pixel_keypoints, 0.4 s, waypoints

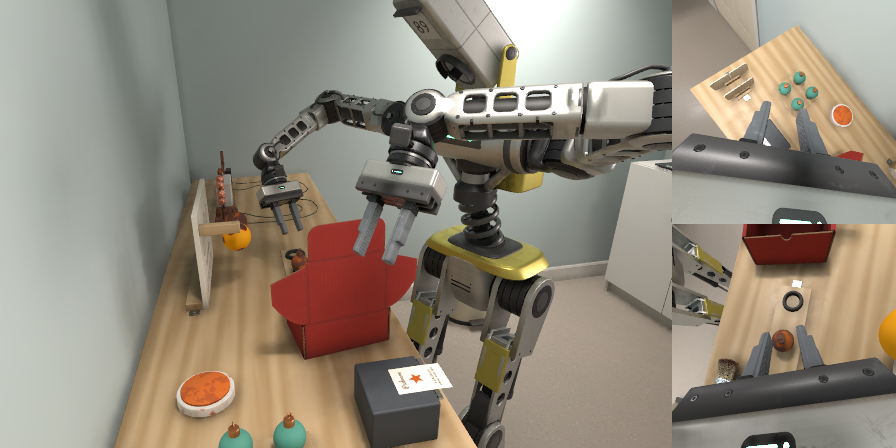R -116 10 1193, 35 92 -18, -82 21 -53, 34. L 53 35 609, -38 90 -20, -79 -21 57, 36. Base. Camera 585, -1 -93 -36

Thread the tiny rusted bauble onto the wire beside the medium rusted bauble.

R442452517468508522448517517 L569420500521530500556545500 B500500500
